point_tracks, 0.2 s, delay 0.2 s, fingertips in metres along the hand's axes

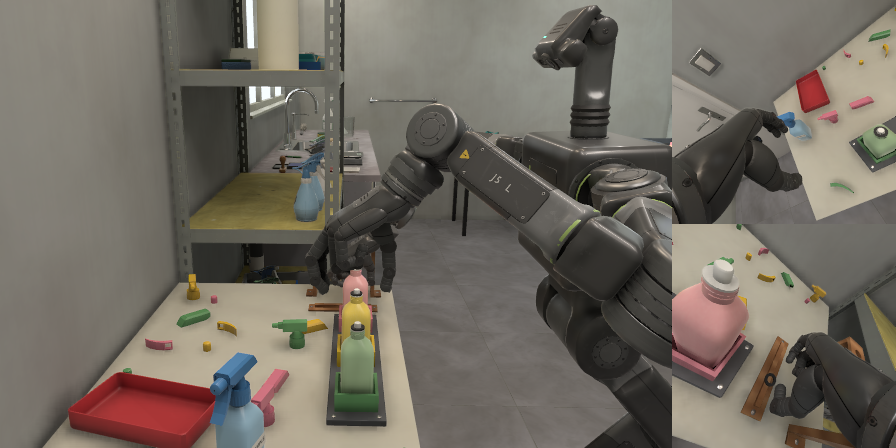R 40 158 1370, 0 97 26, -100 -1 3, 22, tips 16 21 107, 17 73 108, 6 43 74, -10 40 66, -22 39 60. L 25 78 752, 0 96 27, 100 1 -2, 68, tips 15 -5 124, 24 -88 125, 6 -89 125, -10 -40 66, -22 -39 59. Base. Camera 564, 0 -97 -26
0: (351.6, 240.6, 1.338)
1: (359.6, 287.4, 1.369)
2: (342.7, 287.2, 1.370)
3 thumb: (0.016, 0.021, 0.107)
4 index: (0.017, 0.073, 0.108)
5 middle: (0.006, 0.043, 0.074)
6 ring: (-0.010, 0.040, 0.066)
7 little: (-0.022, 0.039, 0.060)
10: (355.1, 194.0, 0.720)
11: (386.5, 281.4, 0.751)
12: (321.3, 280.6, 0.753)
13 thumb: (0.015, -0.005, 0.124)
14 index: (0.024, -0.088, 0.125)
15 middle: (0.006, -0.089, 0.125)
16 ring: (-0.010, -0.040, 0.066)
17 little: (-0.022, -0.039, 0.059)
base: (0.000, 0.000, 0.000)

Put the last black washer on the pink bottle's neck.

0: (351.6, 249.9, 1.345)
1: (359.3, 296.3, 1.376)
2: (342.9, 296.1, 1.377)
3 thumb: (0.016, 0.022, 0.106)
4 index: (0.017, 0.072, 0.108)
5 middle: (0.007, 0.044, 0.074)
7 little: (-0.021, 0.039, 0.059)
10: (355.1, 193.9, 0.720)
11: (386.6, 281.3, 0.751)
12: (321.3, 280.5, 0.753)
13 thumb: (0.015, -0.006, 0.124)
17 little: (-0.021, -0.039, 0.059)
